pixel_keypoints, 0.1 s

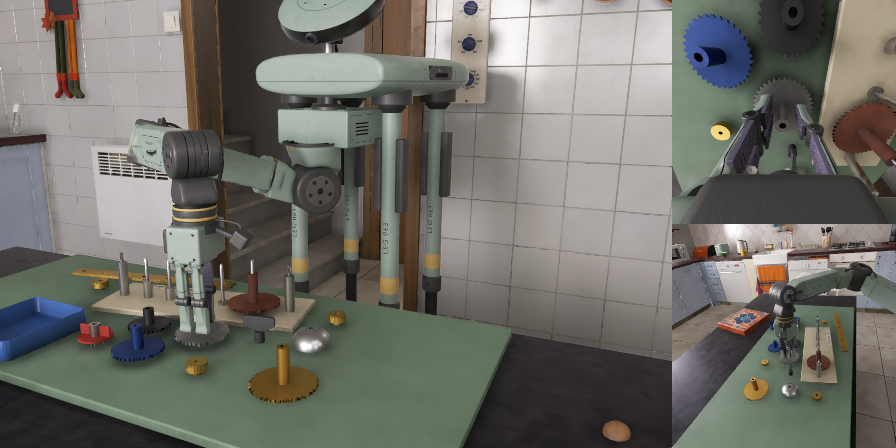R -205 139 876, 0 97 24, 25 -23 94, 29. Base. Camera 395, 0 -97 -24

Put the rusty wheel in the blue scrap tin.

R360509496357632496373614497 B500500500
